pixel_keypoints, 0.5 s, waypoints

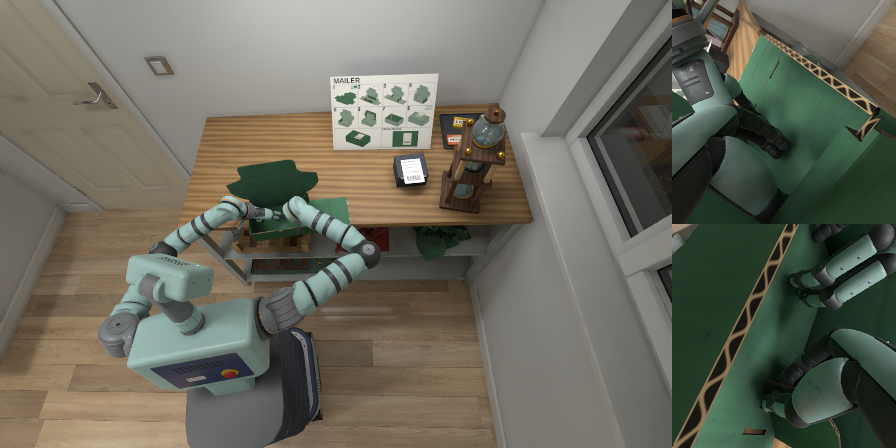R -142 -59 1335, 46 0 89, -87 -23 45, 0, tips 14 31 104, 15 41 102, 4 39 101. L -261 -15 1321, 7 23 97, -99 16 3, 51, tips 10 -7 104, 17 -69 105, 3 -71 105. Base. Camera 2001, -8 -47 -88

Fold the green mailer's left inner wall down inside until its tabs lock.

R452464482465472493458471491t501496499i501505500m500505500 L426482509427496508442493509t506498501i503497501 B500500500
